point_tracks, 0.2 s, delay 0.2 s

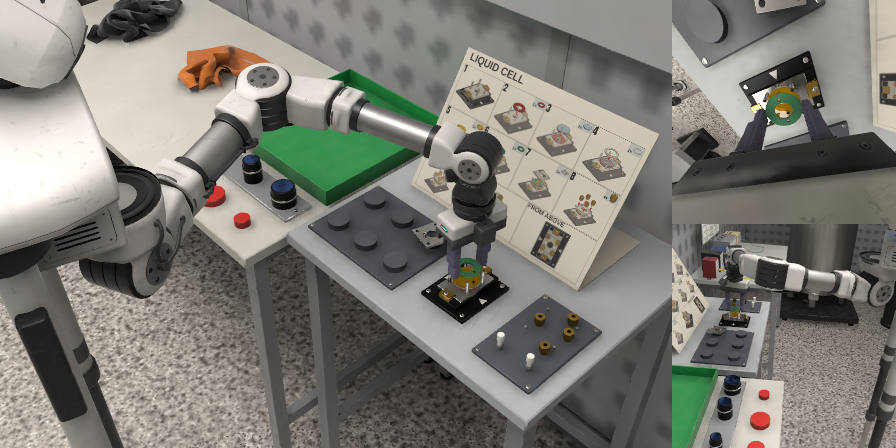R 227 68 1355, 4 76 65, 86 -35 36, 49. Base. Camera 1006, -4 -76 -64
0: (471.7, 208.9, 1.277)
1: (450.5, 270.3, 1.342)
2: (482.8, 255.4, 1.367)
base: (0.000, 0.000, 0.000)

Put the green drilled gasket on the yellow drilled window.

0: (471.0, 216.1, 1.287)
1: (450.2, 276.2, 1.353)
2: (481.9, 262.3, 1.376)
